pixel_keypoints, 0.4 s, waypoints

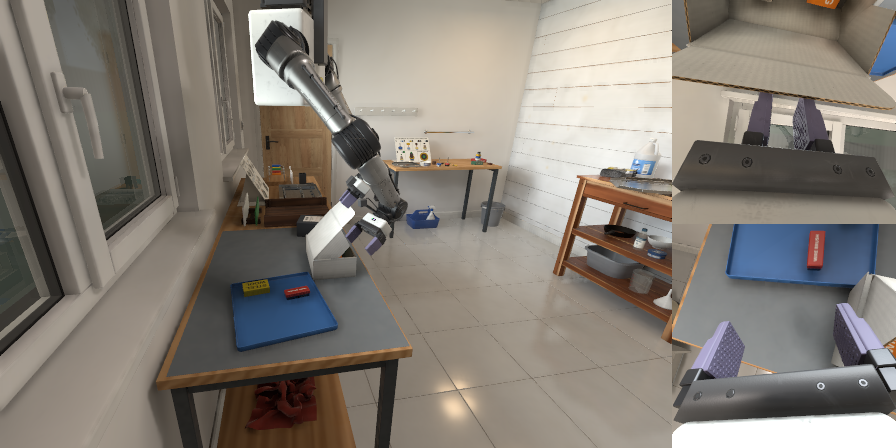R 80 64 1048, -67 72 -18, -57 -33 75, 94. L 36 -84 1216, -65 74 15, 19 35 -92, 24. Base. Camera 605, 2 -94 -35

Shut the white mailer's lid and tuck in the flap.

R526473487525528493498515481 L533437508514475508511469507 B500500500
